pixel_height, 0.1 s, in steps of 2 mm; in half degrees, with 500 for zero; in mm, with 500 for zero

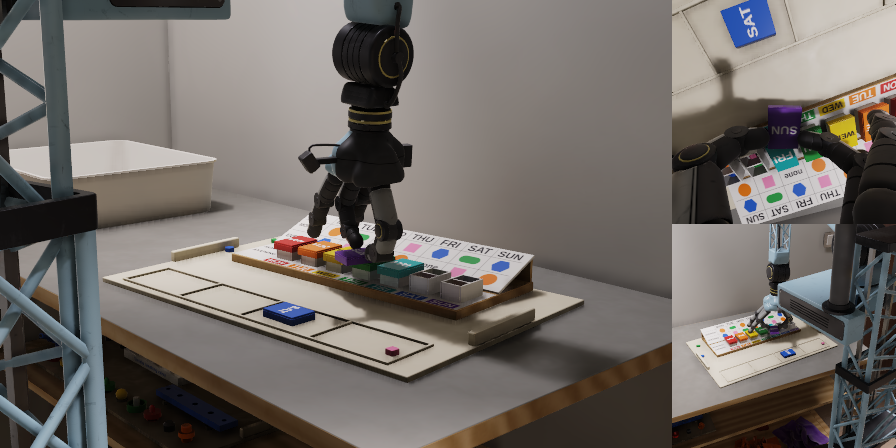R 40 325 1287, -3 100 7, -40 -8 91, 34, tips 0 -30 158, 30 112 167, 0 27 160, -30 111 167. Camera 1199, 0 22 98, 100 0 0

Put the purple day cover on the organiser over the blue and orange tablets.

R412254437501478499485t500501500i500500500m500497499
